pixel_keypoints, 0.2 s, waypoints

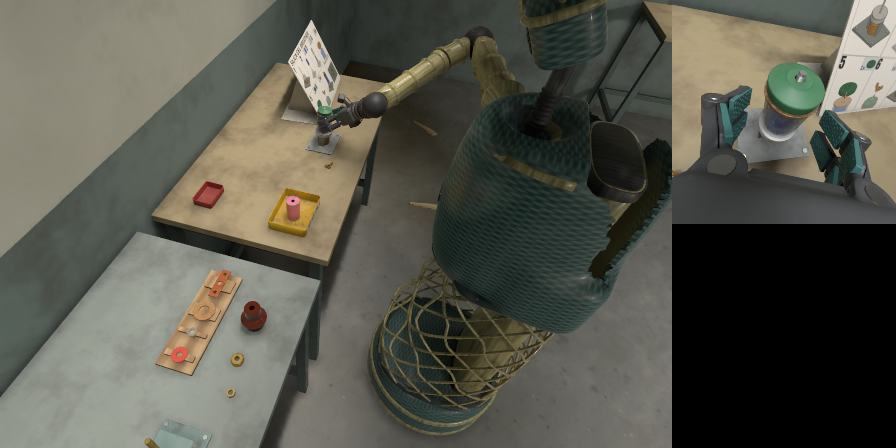R -25 -401 1568, -70 5 72, 55 -60 58, 86. Base. Camera 1014, 5 -67 -74

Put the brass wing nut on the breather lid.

R525329476495354475508334477 B500500500
